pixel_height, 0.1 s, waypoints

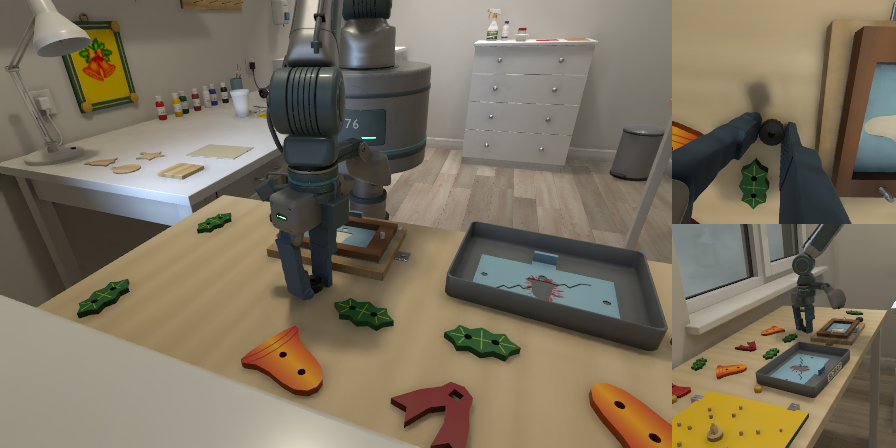R -35 326 453, 0 100 1, 62 0 78, 29. Base. Camera 340, -2 47 89, 100 3 0

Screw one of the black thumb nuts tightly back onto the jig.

R317254054500500500496 B500500500
